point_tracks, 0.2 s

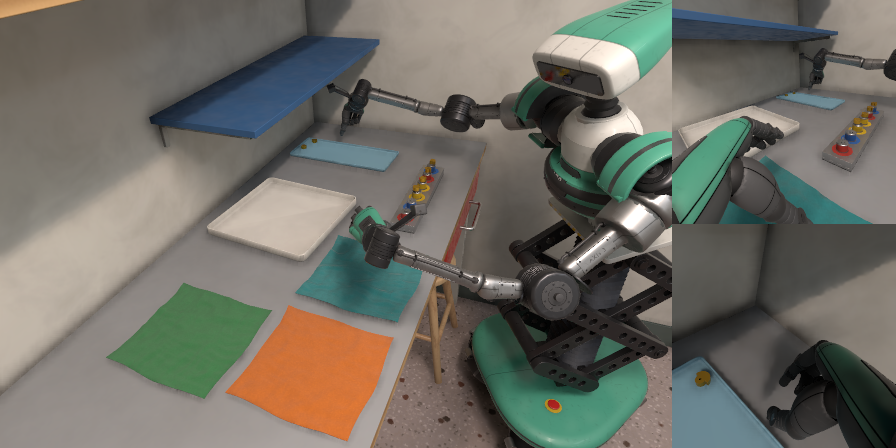R 25 -355 1786, -27 78 56, 7 -56 82, 15, tips 15 26 125, 15 68 125, 6 43 75, -10 40 67, -22 39 60. L 112 15 1117, 37 27 89, 56 70 -45, 96, tips 15 12 123, 21 -106 124, 4 -106 125, -12 -107 122, -28 -104 102. Base. Camera 760, -5 -83 -56
0: (351.0, 99.0, 1.719)
1: (341.4, 130.5, 1.772)
2: (341.9, 126.8, 1.801)
3: (0.015, 0.026, 0.125)
4: (0.015, 0.068, 0.125)
5: (0.006, 0.043, 0.075)
6: (-0.010, 0.040, 0.067)
7: (-0.022, 0.039, 0.060)
10: (366.7, 214.8, 1.010)
11: (397.9, 247.2, 1.091)
12: (368.0, 212.5, 1.143)
13: (0.015, 0.012, 0.123)
14: (0.021, -0.106, 0.124)
15: (0.004, -0.106, 0.125)
16: (-0.012, -0.107, 0.122)
17: (-0.028, -0.104, 0.102)
base: (0.000, 0.000, 0.000)

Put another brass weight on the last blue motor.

0: (350.8, 99.2, 1.720)
1: (341.2, 130.7, 1.773)
2: (341.7, 127.0, 1.801)
4: (0.016, 0.069, 0.126)
7: (-0.021, 0.039, 0.060)
10: (366.3, 214.9, 1.011)
11: (397.7, 247.2, 1.091)
12: (367.7, 212.7, 1.144)
base: (-0.009, -0.043, 0.088)
